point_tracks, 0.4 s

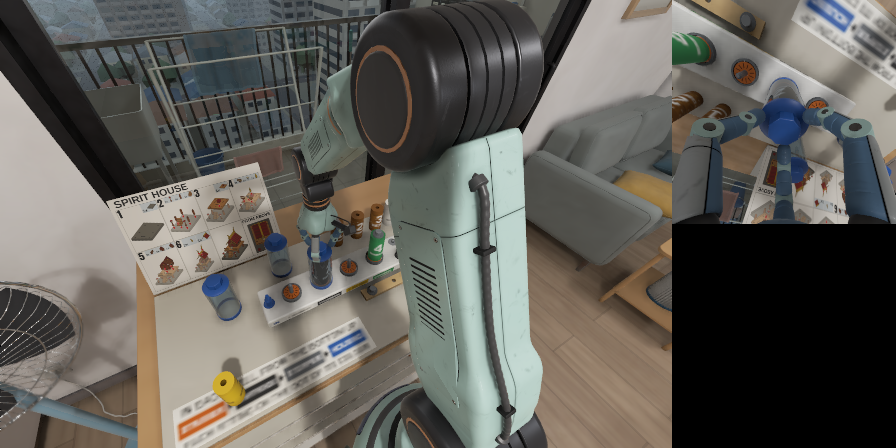R -43 59 710, -1 70 71, -91 29 -30, 50, tips 0 -33 146, 28 17 146, -28 16 146. Base. Camera 749, 0 -70 -71
0: (316.4, 211.6, 0.625)
1: (330.7, 241.4, 0.720)
2: (305.7, 250.0, 0.700)
3: (0.000, -0.033, 0.146)
4: (0.028, 0.017, 0.146)
5: (-0.028, 0.016, 0.146)
base: (0.000, 0.000, 0.000)

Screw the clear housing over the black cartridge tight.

0: (316.5, 211.7, 0.625)
1: (326.7, 242.9, 0.717)
2: (310.0, 248.6, 0.703)
3: (0.000, -0.020, 0.143)
4: (0.014, 0.009, 0.142)
5: (-0.014, 0.008, 0.143)
